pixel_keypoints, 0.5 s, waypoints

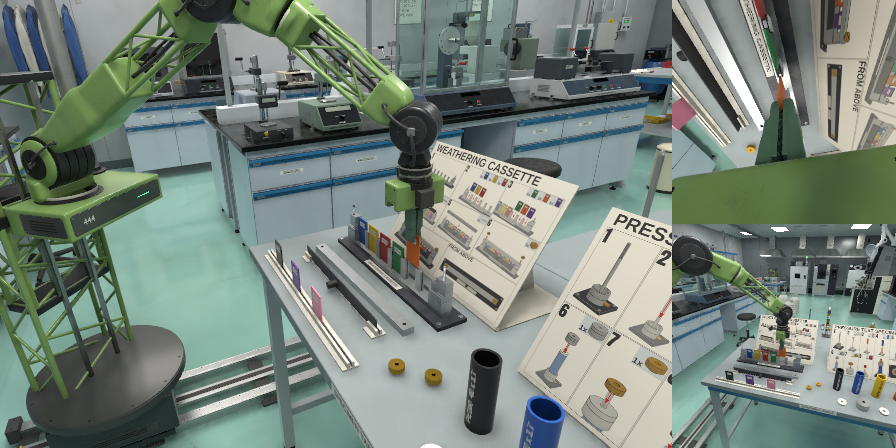R 161 39 893, 4 92 40, 91 -20 36, 2. Base. Camera 519, -4 -92 -40

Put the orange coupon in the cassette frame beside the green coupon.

R576469514572548515578546513 B500500500
